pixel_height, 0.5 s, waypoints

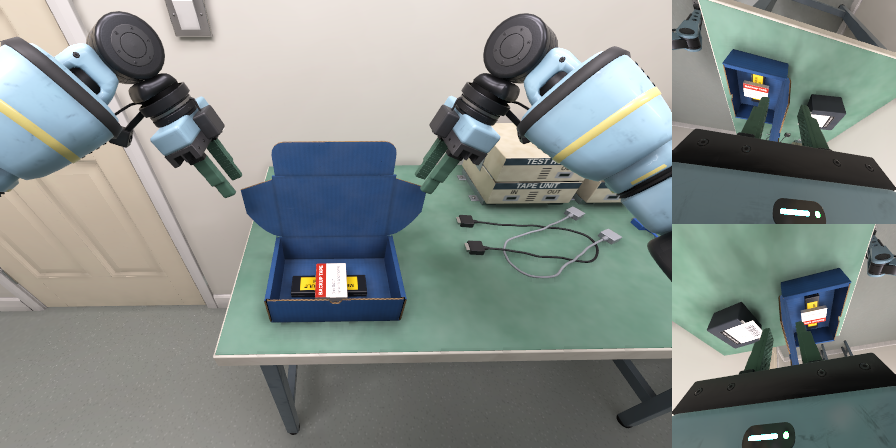R 155 282 427, -38 92 1, 2 1 -100, 33. L -177 278 415, 39 92 2, -3 -1 100, 41. Base. Head -1 42. Camera 489, 0 67 74, 100 0 0

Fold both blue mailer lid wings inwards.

R413196169499500500489 L251194176498502500481
